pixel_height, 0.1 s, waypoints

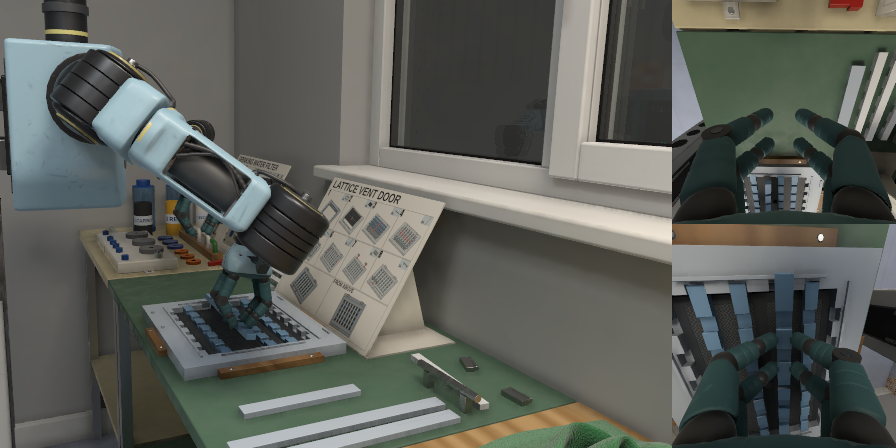R -162 369 1074, -15 98 -10, -89 -17 -42, 11, tips 19 -13 130, 19 14 130, -19 13 130, -19 -14 130. L -317 286 1472, 0 100 0, 89 0 46, 22, tips 19 19 131, 19 -19 131, -19 -19 131, -19 19 131. Base. Camera 421, 0 18 98, 100 -3 0

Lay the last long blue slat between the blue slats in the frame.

R237321045501497501489t500509497i500485494m500485494r500515494 L197228135499500500501t500499500i500500500m500500500r500499500 B500499500
